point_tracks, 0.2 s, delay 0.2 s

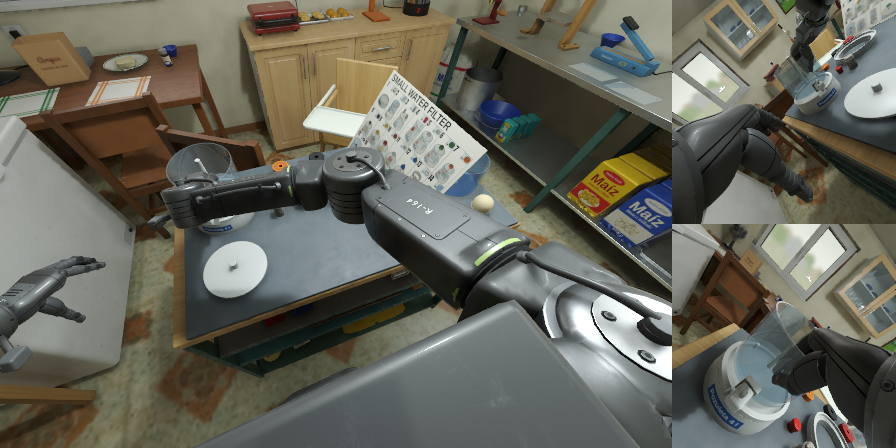R -325 -64 623, -12 30 95, -37 -90 24, 0, tips 13 33 104, 18 43 106, 4 42 104, -10 44 102, -23 51 91. L -470 126 472, 2 31 95, -5 95 -31, 81, tips 13 10 103, 18 -89 104, 3 -90 105, -11 -90 102, -24 -88 86. Base. Head -22 54. Camera 615, 0 -59 -81
0: (183.1, 174.0, 0.509)
1: (206.2, 200.8, 0.620)
2: (204.2, 193.9, 0.625)
3: (0.013, 0.033, 0.104)
4: (0.018, 0.043, 0.106)
5: (0.004, 0.042, 0.104)
6: (-0.010, 0.044, 0.102)
7: (-0.023, 0.051, 0.091)
10: (7.3, 285.0, 0.358)
11: (77.8, 317.9, 0.457)
12: (96.5, 263.1, 0.488)
13: (0.013, 0.010, 0.103)
14: (0.018, -0.089, 0.104)
15: (0.003, -0.090, 0.105)
16: (-0.011, -0.090, 0.102)
17: (-0.024, -0.088, 0.086)
base: (0.000, 0.000, 0.000)
head: (-0.379, 0.937)

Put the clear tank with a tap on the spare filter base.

0: (183.4, 177.9, 0.513)
1: (206.7, 203.4, 0.625)
2: (204.7, 196.4, 0.629)
3: (0.015, 0.059, 0.091)
4: (0.016, 0.026, 0.097)
5: (0.004, 0.039, 0.102)
6: (-0.009, 0.040, 0.100)
7: (-0.022, 0.051, 0.091)
10: (7.4, 285.1, 0.358)
11: (77.8, 318.0, 0.457)
12: (96.5, 263.2, 0.488)
